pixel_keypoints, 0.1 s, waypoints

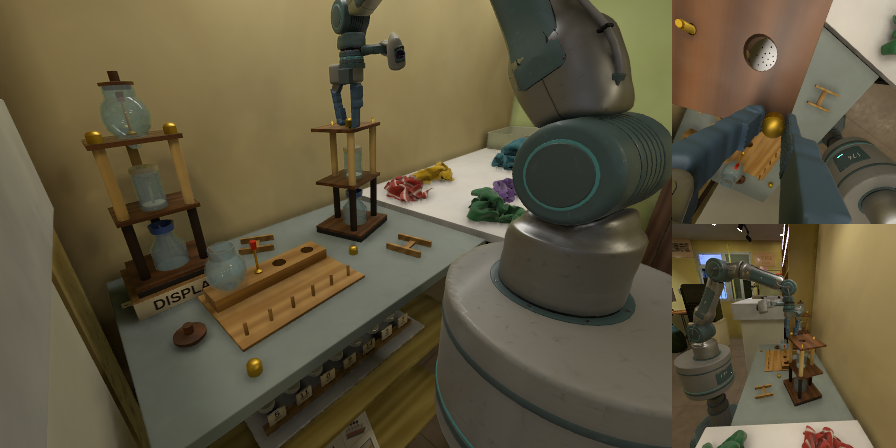R 50 -281 856, 6 91 41, 85 17 -50, 25. Base. Camera 453, -6 -91 -41

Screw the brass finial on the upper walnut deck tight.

R515277500511348499522348501 B501500500
